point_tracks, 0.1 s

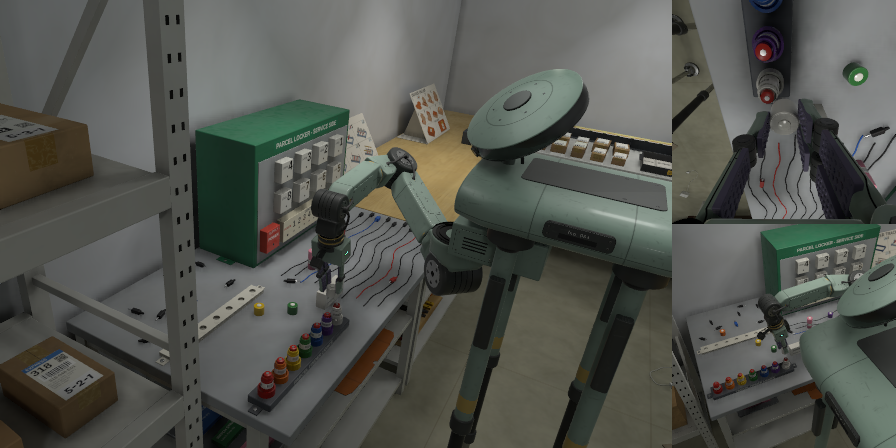R -10 155 1357, 1 80 59, -88 -28 40, 27. Base. Camera 857, 8 -90 -43
0: (330.2, 247.1, 1.286)
1: (339.1, 286.2, 1.348)
2: (323.2, 280.3, 1.367)
base: (0.000, 0.000, 0.000)

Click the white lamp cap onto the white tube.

0: (335.4, 252.3, 1.279)
1: (342.9, 290.9, 1.342)
2: (330.1, 286.3, 1.357)
